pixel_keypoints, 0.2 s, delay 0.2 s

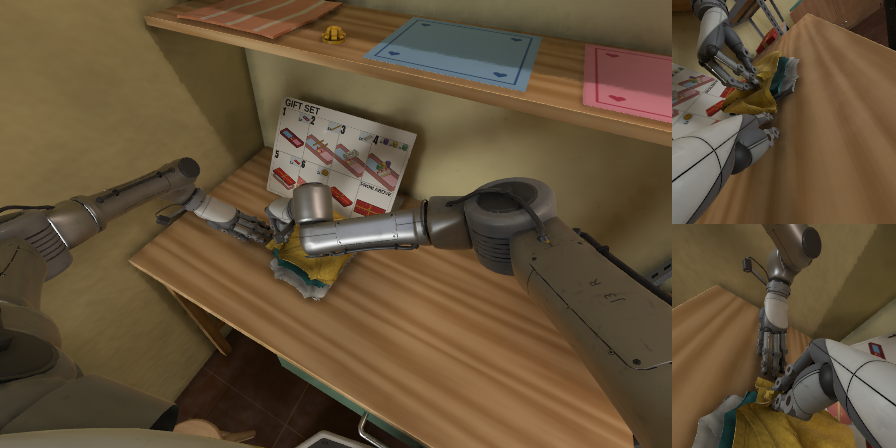R -140 29 798, -5 61 79, -68 -60 43, 0, tips 16 39 136, 26 53 135, 6 57 137, -11 52 132. L -308 42 900, 1 59 81, -99 -10 9, 40, tips 30 -105 101, 29 -155 105, 4 -165 110, -19 -156 106. Base. Head 16 49. Camera 696, 0 -66 -75

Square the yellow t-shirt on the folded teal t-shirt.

R445464473450511480444504479t505540481i492479490m500488494r500499500 L383482500387518499404521500t500500501i500500500m500500500r500500500 B500500500 E500500
